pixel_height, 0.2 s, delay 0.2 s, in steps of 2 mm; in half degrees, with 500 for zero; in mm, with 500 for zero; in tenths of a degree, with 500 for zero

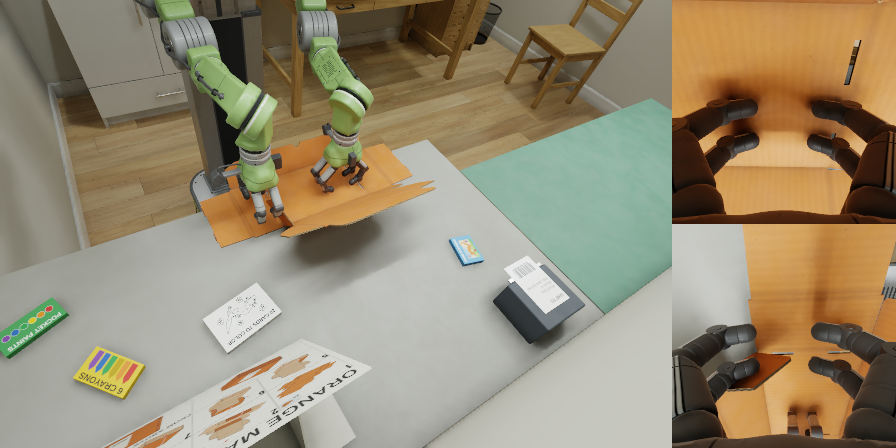R -101 653 548, 1 100 -1, -50 1 87, 46, tips 18 -31 131, 18 31 131, -18 31 130, -18 -32 131. L 83 704 686, 0 100 -1, 86 0 50, 45, tips 19 31 131, 18 -30 130, -18 -31 130, -18 31 130. Base. Camera 1554, 9 78 61, 99 -11 0

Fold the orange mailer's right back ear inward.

R285199448501500501499t500501500i500500500m500499500r500502499 L336186418502500500515t499504502i500489505m500496502r500505503 B500500500
